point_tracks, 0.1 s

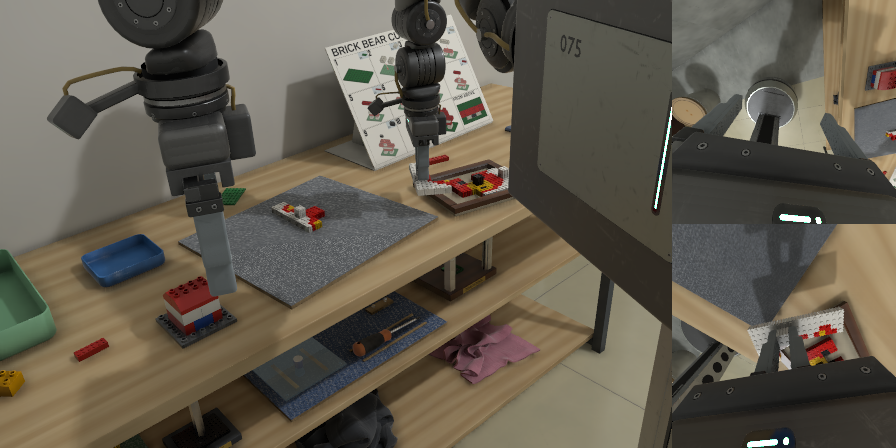R 169 -103 1243, 8 88 47, -3 -47 88, 15. L -103 16 546, 9 88 47, -24 -44 87, 110. Base. Camera 594, -8 -88 -47
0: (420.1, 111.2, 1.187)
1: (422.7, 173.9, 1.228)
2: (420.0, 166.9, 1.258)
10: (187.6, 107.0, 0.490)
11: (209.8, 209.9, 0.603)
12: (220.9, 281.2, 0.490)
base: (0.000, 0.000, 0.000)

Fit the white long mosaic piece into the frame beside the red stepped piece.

0: (444.5, 108.5, 1.211)
1: (447.1, 168.3, 1.258)
2: (442.4, 164.9, 1.275)
10: (187.4, 107.2, 0.490)
11: (209.5, 210.1, 0.603)
12: (220.6, 281.4, 0.490)
